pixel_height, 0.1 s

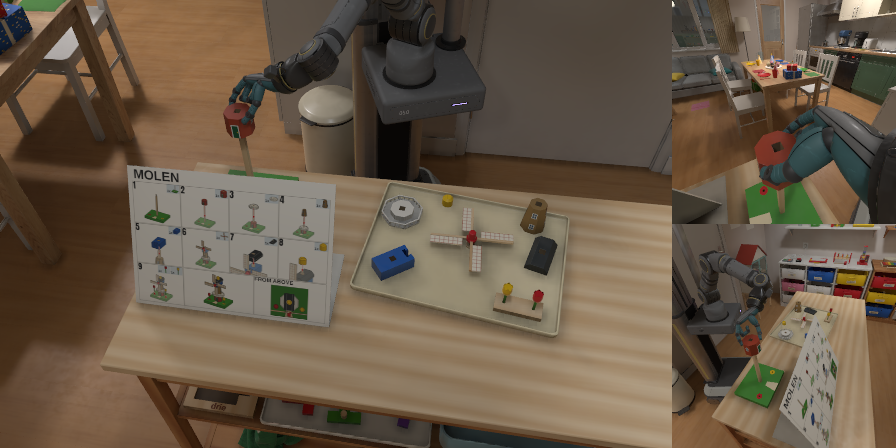R -241 778 1014, -59 70 -39, -55 1 84, 34, tips 13 8 104, 12 71 105, 5 38 53. Base. Camera 1055, -3 75 66, 100 5 0

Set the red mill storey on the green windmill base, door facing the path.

R239117260500500500485t501518498i501482498m500500500
